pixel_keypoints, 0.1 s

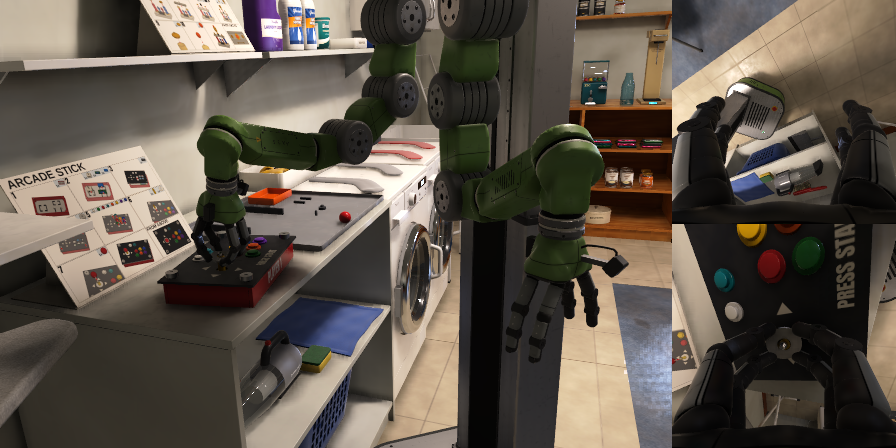R -240 64 1162, -11 87 48, 92 27 -28, 16, tips 19 -16 146, 18 17 145, -18 16 145, -18 -16 145. L 317 155 815, 5 95 29, -79 22 -58, 126, tips 18 74 147, 18 -74 147, -18 -74 147, -18 74 147. Base. Camera 477, -5 -96 -29

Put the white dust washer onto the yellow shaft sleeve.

R382466507380542500389546503t499508497i503489496m503488495r503511496 L720542500
